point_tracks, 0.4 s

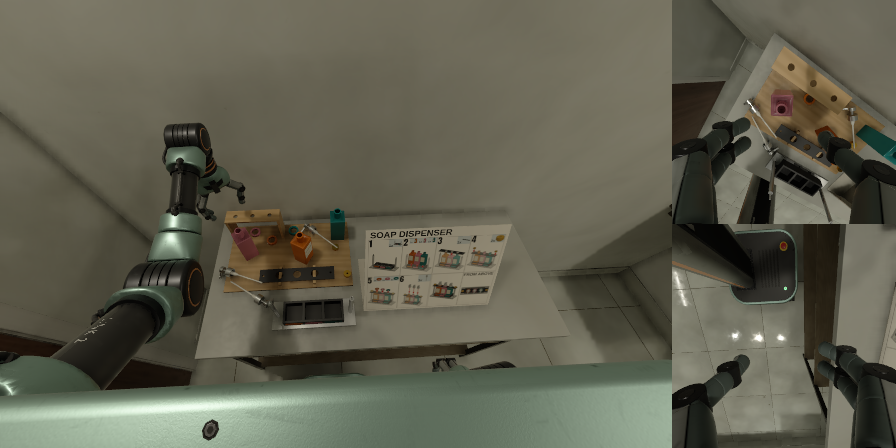R 259 395 611, 0 56 83, -5 -83 56, 75, tips 0 -47 145, 12 45 147, -12 45 147. L -319 -50 757, 0 56 83, 83 -47 32, 73, tips 0 46 145, 12 -44 147, -12 -44 147. Base. Camera 1684, 0 -56 -83
0: (466.8, 389.8, 0.512)
1: (451.5, 416.4, 0.585)
2: (440.0, 368.3, 0.638)
3: (0.000, -0.047, 0.145)
4: (0.012, 0.045, 0.147)
5: (-0.012, 0.045, 0.147)
10: (208.7, 176.7, 0.658)
11: (240.4, 198.9, 0.772)
12: (209.5, 213.2, 0.742)
13: (0.000, 0.046, 0.145)
14: (0.012, -0.044, 0.147)
15: (-0.012, -0.044, 0.147)
base: (0.000, 0.000, 0.000)

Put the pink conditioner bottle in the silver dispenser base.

0: (467.2, 391.0, 0.511)
1: (451.9, 417.6, 0.584)
2: (440.2, 369.1, 0.637)
10: (210.1, 182.0, 0.669)
11: (241.1, 203.1, 0.783)
12: (210.7, 217.5, 0.753)
14: (0.012, -0.045, 0.147)
15: (-0.012, -0.045, 0.147)
